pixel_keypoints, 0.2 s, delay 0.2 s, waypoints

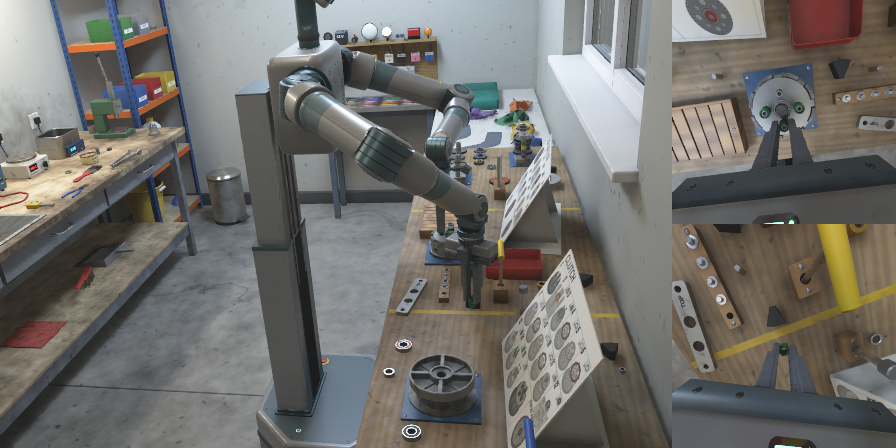R 359 193 1710, 10 91 39, 75 19 -63, 18. L 333 9 2053, 9 92 39, -20 40 -89, 17. Base. Camera 953, -10 -91 -40

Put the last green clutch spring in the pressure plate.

R633540497629598495638603499 L602451500603508498604498503 B500500500
